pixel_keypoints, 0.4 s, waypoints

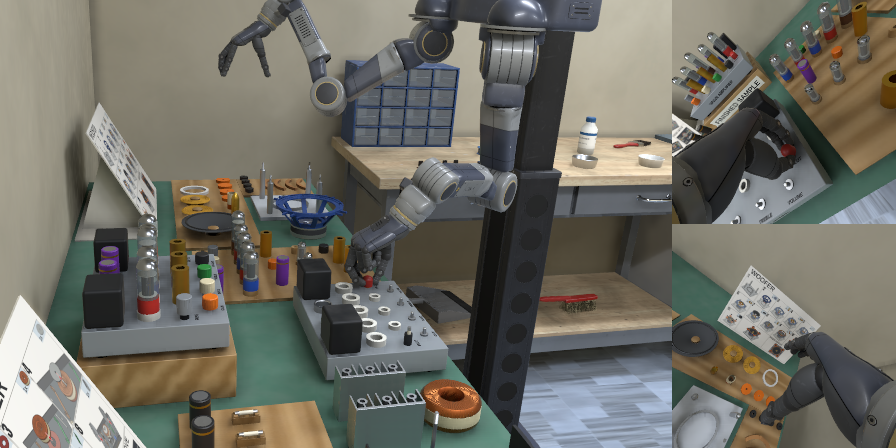R -244 -410 1824, -6 94 33, -97 3 -25, 96, tips 15 -12 123, 21 106 124, 4 106 125, -13 107 122, -28 104 102. L 64 108 1341, -5 95 32, 99 0 16, 12, tips 15 -32 125, 24 -60 125, 6 -60 125, -10 -41 57, -21 -40 52. Base. Camera 595, 6 -94 -33

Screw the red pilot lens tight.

R410204500430274500388272500t500500500 L535494500535582494527578507t501483495i498508497m500506497r499498499l500499499 B500500500
